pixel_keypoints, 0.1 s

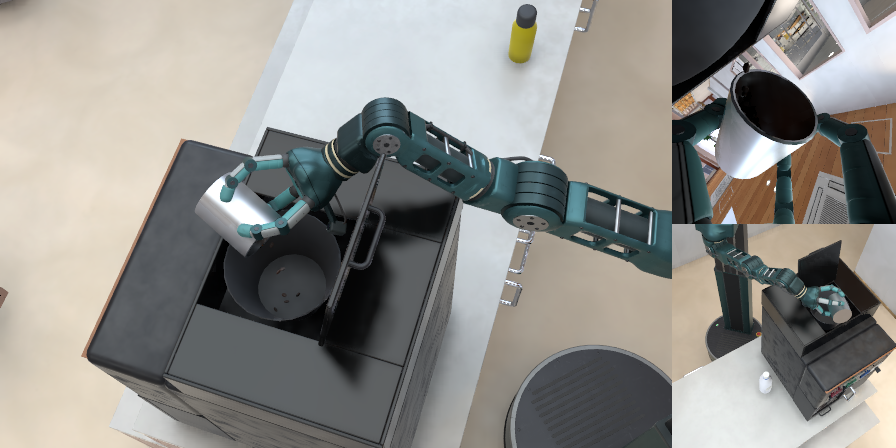R -138 -15 1165, -88 46 -13, 5 -18 -98, 73, tips 0 -73 151, 26 15 152, -27 16 152. Camera 1828, -10 -40 -91

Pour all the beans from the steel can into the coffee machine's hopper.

R477428499405493492403481504t500528501i482490493m515491495
